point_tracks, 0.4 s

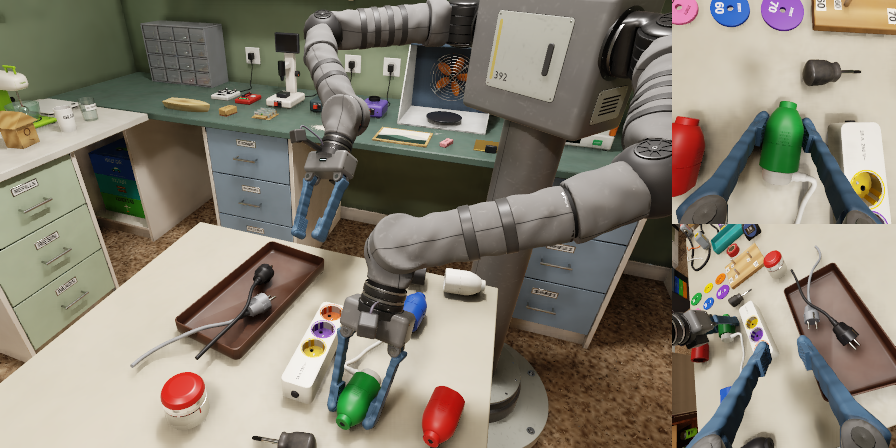R -50 14 808, -28 93 -22, -76 -8 65, 38. L 26 274 633, -24 96 10, -87 -26 41, 42. Camera 1345, 1 -85 -53
0: (326.7, 173.2, 0.834)
1: (319.7, 231.8, 0.789)
2: (298.0, 229.1, 0.827)
10: (373.0, 330.9, 0.622)
11: (334.6, 397.5, 0.646)
12: (371.4, 415.7, 0.621)

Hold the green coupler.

0: (355.5, 165.8, 0.818)
1: (351.3, 221.1, 0.757)
2: (332.1, 224.9, 0.803)
10: (372.7, 332.2, 0.623)
11: (337.3, 400.0, 0.646)
12: (368.4, 415.4, 0.624)
